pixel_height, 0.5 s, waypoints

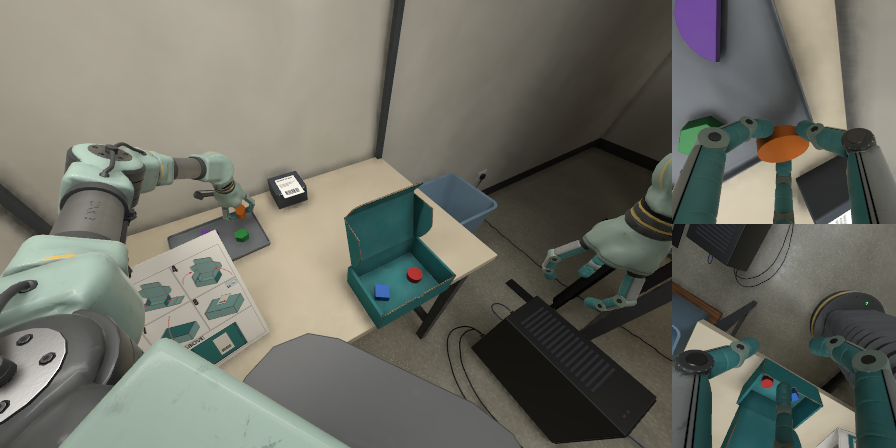R 442 416 244, 0 100 0, -82 0 -57, 60, tips 0 -38 147, 33 19 147, -33 19 147. L -340 621 646, -8 95 30, -63 -28 72, 32, tips 0 23 145, 20 -9 144, -23 -14 146. Base. Camera 678, 0 73 68, 100 0 0

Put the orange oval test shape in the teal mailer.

R577281262500500500501t500500500i500500500m500500500 L252210131500504500485t500490496i488502495m516510493 B500500500
